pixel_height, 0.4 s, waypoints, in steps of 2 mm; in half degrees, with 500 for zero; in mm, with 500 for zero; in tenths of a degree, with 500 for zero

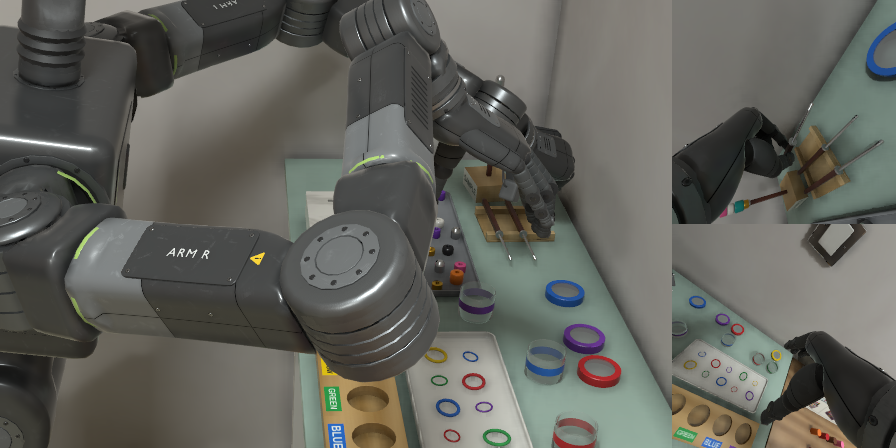R 165 529 986, 0 100 0, 100 0 7, 96, tips 15 -12 123, 21 106 124, 4 106 125, -13 107 122, -28 104 102. L 325 747 1471, -5 82 57, -100 0 -10, 0, tips 15 -36 124, 17 -54 126, 6 -44 66, -10 -41 60, -22 -40 54. Base. Camera 1584, 2 48 88, 100 -4 0

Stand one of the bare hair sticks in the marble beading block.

R477214527500500500500 L485166444449498494500t501494498i501506498m500500500r500500500l500500500 B500500500
